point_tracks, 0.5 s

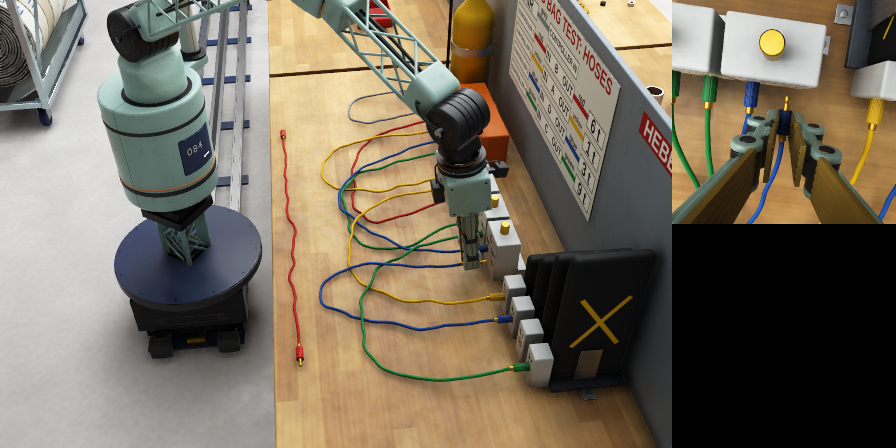R 276 66 1501, 18 74 65, 8 64 -76, 13. Base. Camera 1895, -4 -76 -65
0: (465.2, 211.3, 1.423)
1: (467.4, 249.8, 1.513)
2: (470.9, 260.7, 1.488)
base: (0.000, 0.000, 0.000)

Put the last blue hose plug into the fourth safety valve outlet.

0: (470.5, 211.0, 1.424)
1: (472.9, 251.5, 1.509)
2: (475.1, 258.1, 1.494)
